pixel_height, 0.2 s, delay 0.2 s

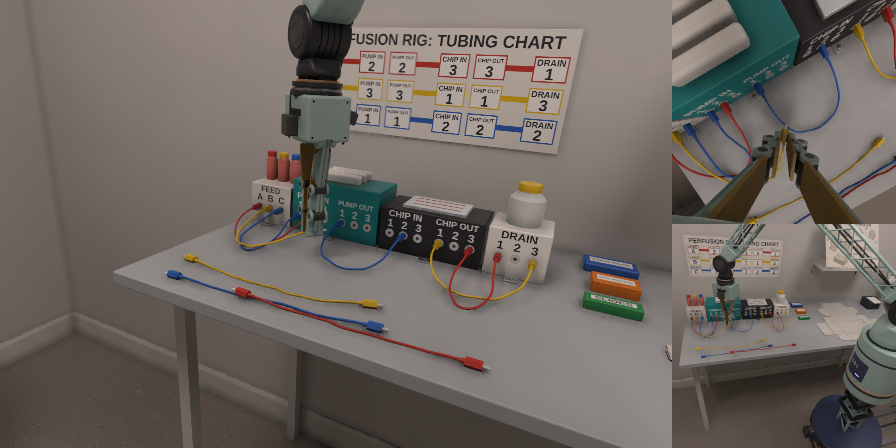R -31 274 807, 0 100 -1, 43 -1 -90, 11. Base. Camera 343, 2 32 95, 100 -6 0

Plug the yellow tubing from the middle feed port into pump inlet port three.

R312210076501434500489 B500500500
